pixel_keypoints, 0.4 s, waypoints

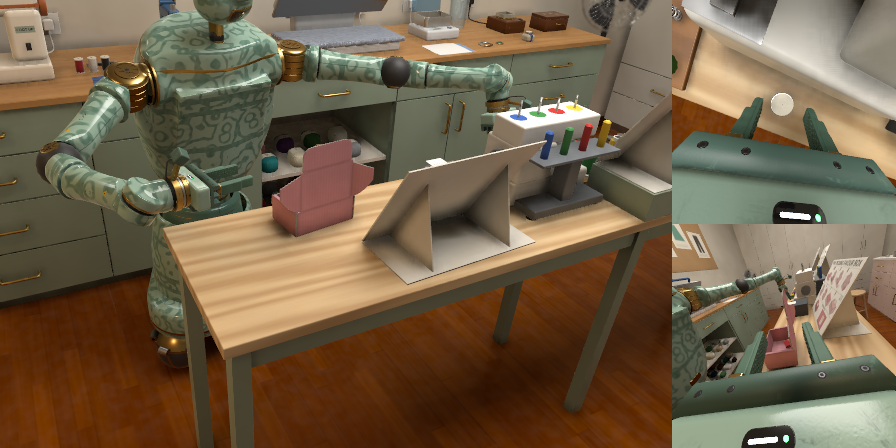R -197 -98 1207, 79 -28 55, 61 44 -66, 50. L 488 -212 1745, 16 95 28, -78 30 -56, 57. Base. Camera 1515, 5 -85 -52

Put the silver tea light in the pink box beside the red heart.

R349447500 L657347512654411509670401511 B500500500
